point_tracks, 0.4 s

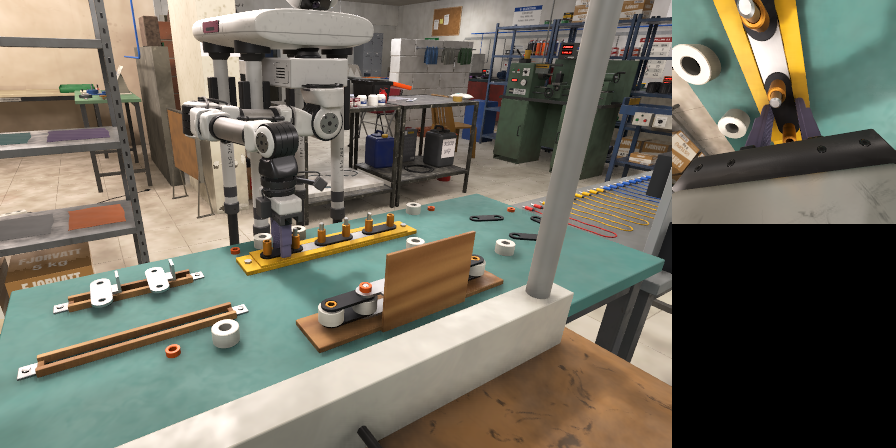R -113 49 852, -1 92 38, 50 33 -80, 32. Base. Camera 399, 2 -92 -38
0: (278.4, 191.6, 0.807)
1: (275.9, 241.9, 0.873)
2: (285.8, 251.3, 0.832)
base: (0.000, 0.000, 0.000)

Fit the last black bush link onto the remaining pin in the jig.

0: (278.4, 191.6, 0.807)
1: (274.6, 240.6, 0.879)
2: (287.3, 252.8, 0.826)
